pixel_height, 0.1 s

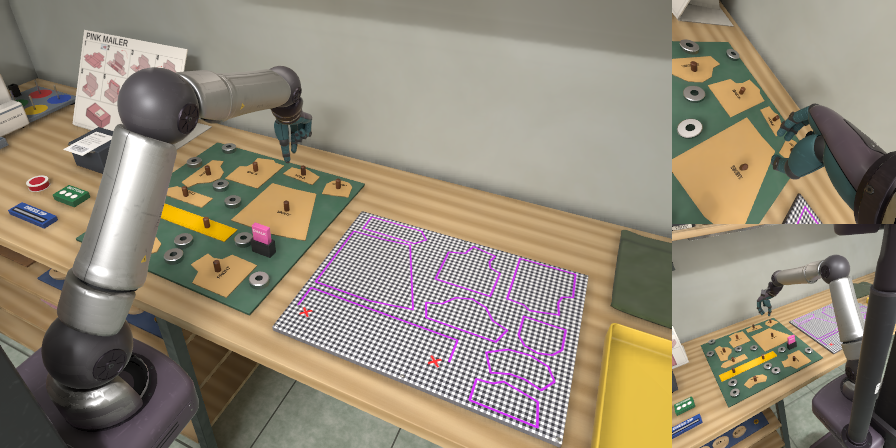R -119 589 1032, -1 100 -1, 7 1 100, 31, tips 15 24 124, 23 69 125, 6 70 125, -10 40 66, -21 39 59. Base. Camera 746, -1 61 79, 100 1 0

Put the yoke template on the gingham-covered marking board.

R296145130501534500501t500499500i500500500m500500500r500501500l500500500 B500500500
